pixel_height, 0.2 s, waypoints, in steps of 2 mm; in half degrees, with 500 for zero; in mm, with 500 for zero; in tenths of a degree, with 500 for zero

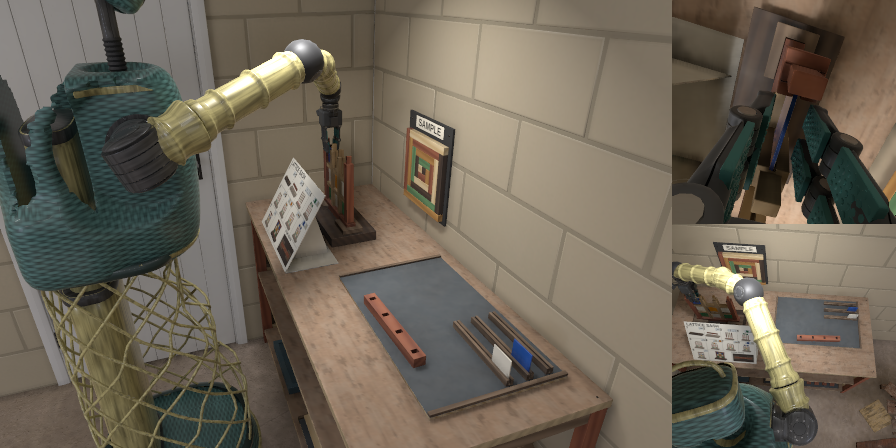R -30 565 1828, -1 100 0, 95 1 32, 26. Base. Camera 1670, -1 44 90, 100 2 0

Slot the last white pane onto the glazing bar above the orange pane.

R330139567500502500500 B500500500
